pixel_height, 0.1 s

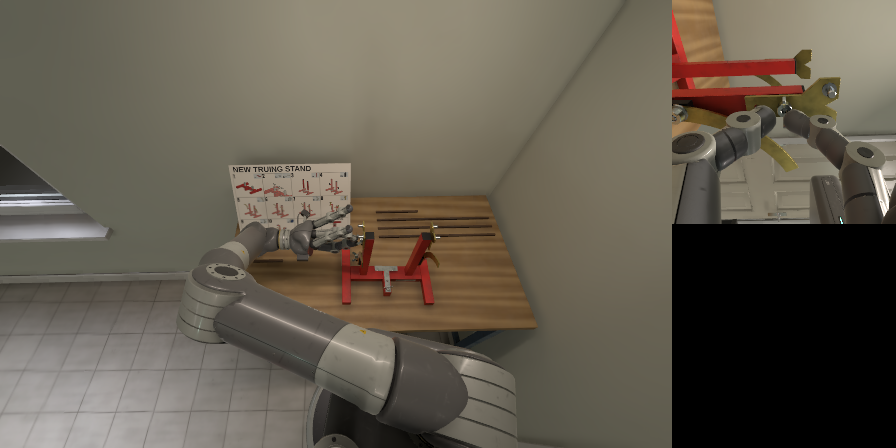R 43 723 423, 100 0 0, 0 -100 -9, 6, tips 0 -20 175, 30 123 158, 0 10 176, -30 126 156. Base. Camera 978, 0 83 55, 100 0 0

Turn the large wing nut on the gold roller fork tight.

R348239256451500500503t500501501i500502498m500504502r500500499 B500500500
